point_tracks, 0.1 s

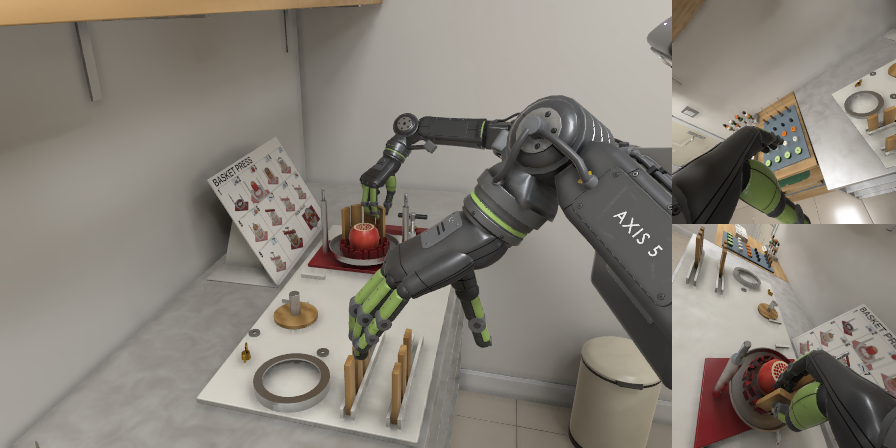R 113 -32 1346, 3 93 35, -82 23 -52, 15, tips 15 32 125, 24 61 126, 7 62 125, -10 43 56, -22 42 51. L 86 111 526, 4 92 39, 100 0 -10, 96, tips 15 12 123, 21 -106 124, 4 -106 125, -13 -107 122, -28 -104 102. Base. Camera 626, -4 -92 -39
0: (379.3, 164.8, 1.303)
1: (384.7, 209.2, 1.355)
2: (374.2, 212.1, 1.337)
3: (0.015, 0.032, 0.125)
4: (0.024, 0.061, 0.126)
5: (0.007, 0.062, 0.125)
6: (-0.010, 0.043, 0.056)
7: (-0.022, 0.042, 0.051)
10: (424.4, 223.4, 0.479)
11: (480.9, 335.1, 0.520)
12: (363.1, 333.0, 0.531)
13: (0.015, 0.012, 0.123)
14: (0.021, -0.106, 0.124)
15: (0.004, -0.106, 0.125)
16: (-0.013, -0.107, 0.122)
17: (-0.028, -0.104, 0.102)
base: (0.000, 0.000, 0.000)

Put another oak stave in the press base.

0: (379.3, 164.7, 1.303)
1: (385.0, 209.0, 1.355)
2: (373.9, 212.1, 1.336)
3: (0.015, 0.031, 0.125)
4: (0.024, 0.063, 0.126)
6: (-0.010, 0.041, 0.060)
7: (-0.022, 0.041, 0.055)
10: (424.7, 223.4, 0.478)
11: (481.1, 335.1, 0.520)
12: (363.4, 333.0, 0.531)
